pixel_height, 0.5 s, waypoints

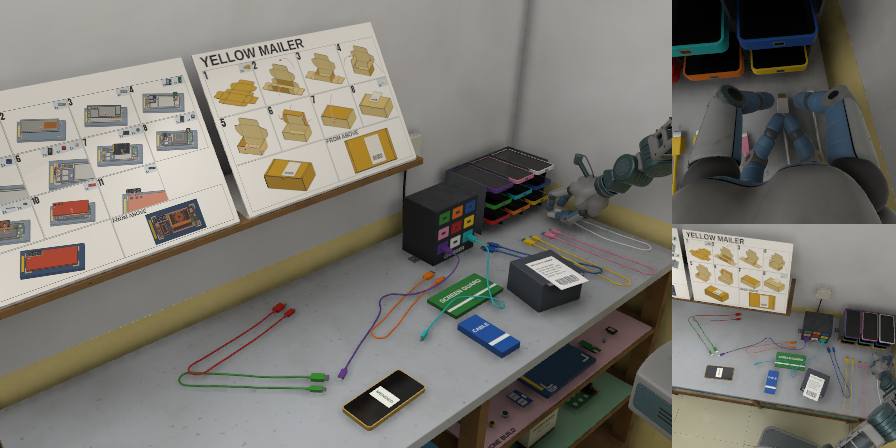R 599 822 1597, -38 71 59, 87 49 -3, 22, tips 0 -31 158, 31 0 157, 0 10 156, -10 0 156. Base. Camera 854, -1 47 88, 100 1 0

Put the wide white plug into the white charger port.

R558204085495486496485t500500500i500500500m500481488r518500488 B500500500
